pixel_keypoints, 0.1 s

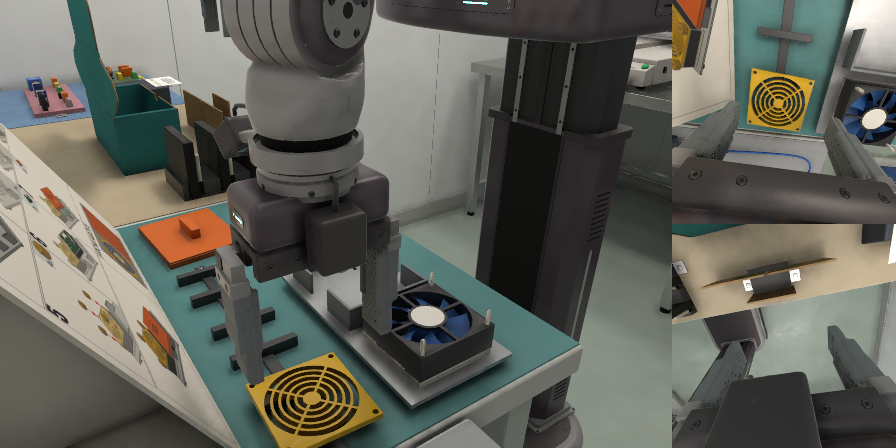R -223 -381 1031, 2 89 45, -52 -37 77, 94. L -14 81 390, 3 89 45, 87 -24 42, 94. Base. Camera 1173, -2 -90 -45

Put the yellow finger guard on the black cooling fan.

R378121501397210500376203500 L465465503537651501399727502 B500500500
